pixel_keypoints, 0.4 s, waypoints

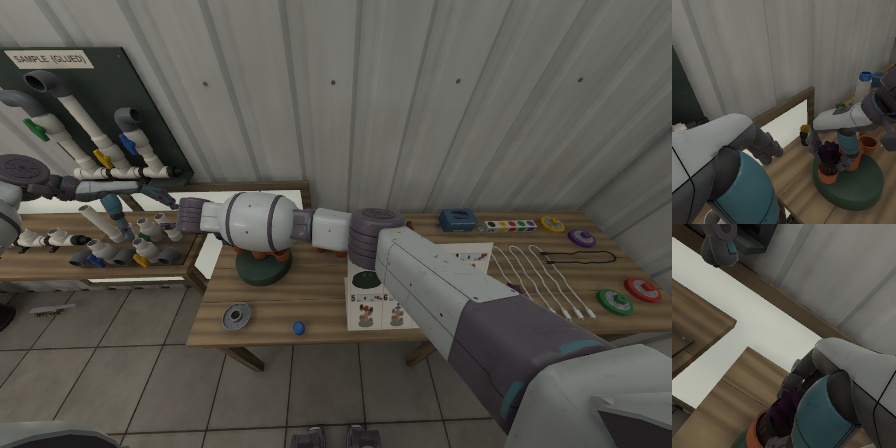R -373 38 804, 0 65 76, -3 -76 65, 44, tips 21 26 153, 30 90 154, 6 90 154. L -560 -14 682, 38 75 55, -47 67 -58, 119, tips 22 14 152, 30 -130 154, 6 -130 154. Base. Camera 786, 0 -66 -75

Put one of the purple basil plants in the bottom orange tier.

R386487527396528531400512518t501510499i500494498m500496499 L281442500 B500500500
